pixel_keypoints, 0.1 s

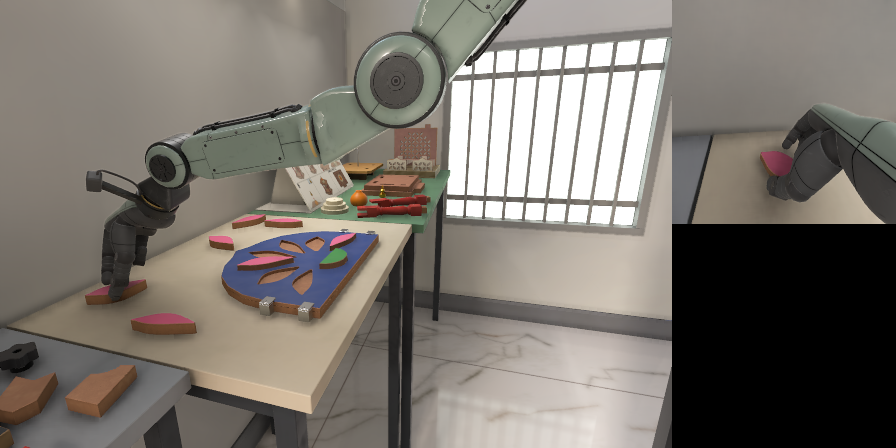R -385 100 671, -26 97 4, -62 -20 76, 33, tips 19 20 149, 20 92 150, 8 52 90, -13 48 79. Base. Camera 302, -4 -96 -28

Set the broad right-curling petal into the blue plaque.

R294490503280597506275584500t500504500i500496500m500500500r500500500 B500500500
